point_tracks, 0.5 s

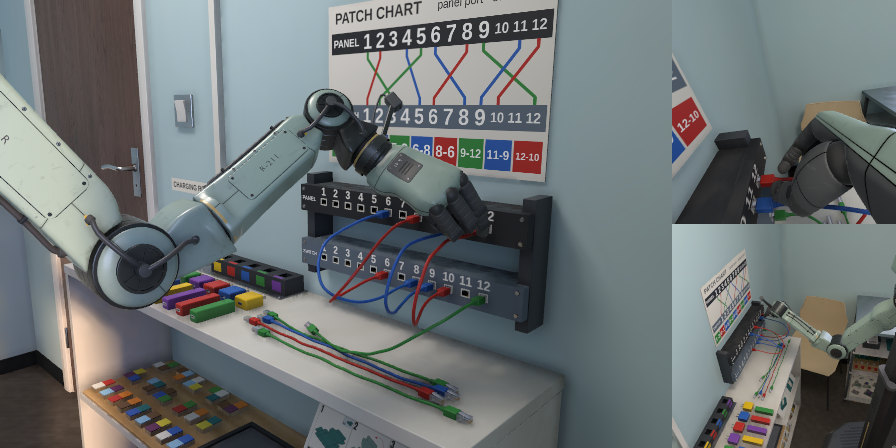R 197 3 848, 61 64 47, 48 18 -86, 3, tips 19 41 148, 21 74 150, 8 52 88, -14 48 78. Base. Camera 411, 0 -98 -20
0: (425.6, 169.1, 0.791)
1: (464.1, 223.4, 0.858)
2: (474.5, 226.2, 0.838)
3: (0.019, 0.041, 0.148)
4: (0.021, 0.074, 0.150)
5: (0.008, 0.052, 0.088)
6: (-0.014, 0.048, 0.078)
base: (0.000, 0.000, 0.000)

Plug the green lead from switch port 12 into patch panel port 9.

0: (371.3, 147.4, 0.784)
1: (403.4, 206.8, 0.860)
2: (417.5, 209.0, 0.838)
3: (0.019, 0.037, 0.148)
4: (0.021, 0.075, 0.150)
5: (0.008, 0.052, 0.089)
6: (-0.014, 0.048, 0.079)
base: (0.000, 0.000, -0.001)
